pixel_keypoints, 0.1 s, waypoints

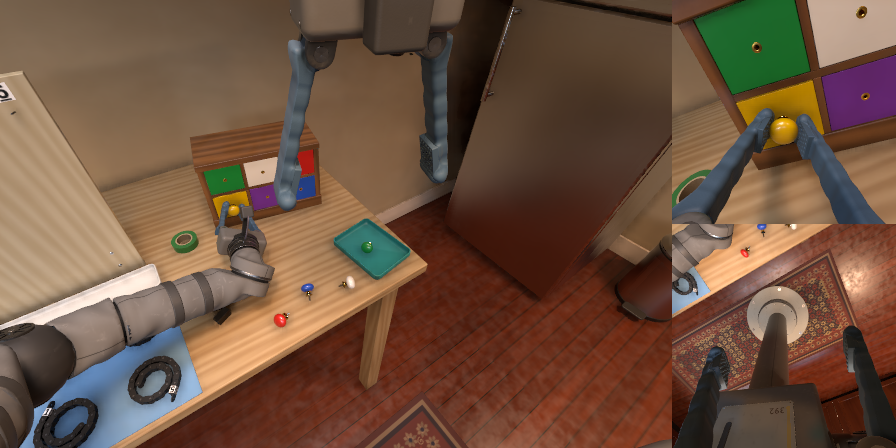R 24 -42 293, 0 71 70, 96 -19 19, 124. L -260 -35 836, -36 -55 75, 85 13 51, 23. Camera 1430, 0 -71 -70

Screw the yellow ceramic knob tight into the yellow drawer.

L404519502400486501395469500
